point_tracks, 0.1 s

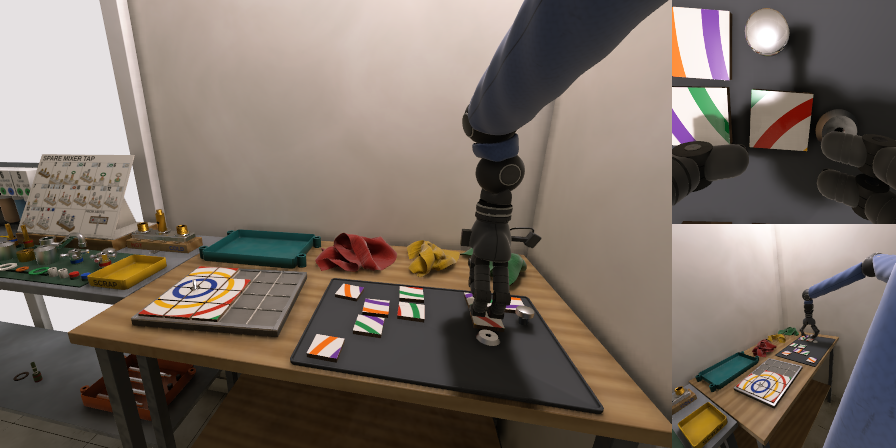R 289 160 631, 0 96 29, -24 29 -93, 51, tips 0 -37 161, 15 36 162, -15 36 162. Base. Camera 390, -1 -96 -29
0: (487.0, 246.8, 0.596)
1: (475.5, 293.7, 0.664)
2: (482.1, 312.1, 0.598)
3: (0.000, -0.037, 0.161)
4: (0.015, 0.036, 0.162)
5: (-0.015, 0.036, 0.162)
base: (0.000, 0.000, 0.000)

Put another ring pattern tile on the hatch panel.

0: (493.2, 253.0, 0.600)
1: (482.0, 298.7, 0.669)
2: (489.2, 317.7, 0.603)
